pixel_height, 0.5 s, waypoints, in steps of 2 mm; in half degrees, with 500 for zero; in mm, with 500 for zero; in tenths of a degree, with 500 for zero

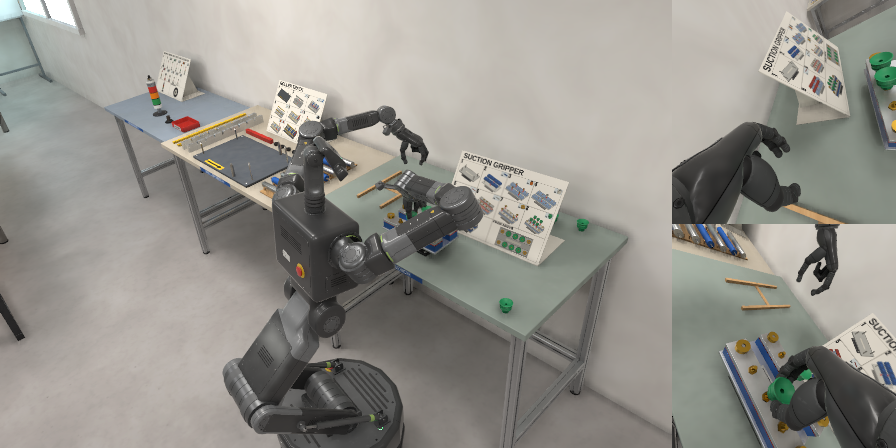R 161 1078 1628, 0 100 0, 32 0 95, 25, tips 15 26 124, 24 65 125, 6 65 125, -10 43 56, -22 41 51. L 208 1025 1946, 1 100 -1, -97 1 24, 47, tips 15 -16 124, 24 -77 125, 6 -77 125, -10 -41 66, -22 -40 59. Base. Camera 2066, -6 55 83, 99 11 0

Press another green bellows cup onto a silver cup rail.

R411215493500500500485t501508498i500496499m500496499r500500500l501500500 L412160521500500500501t501500500i500500500m500500500r500500500l500500500 B500500500
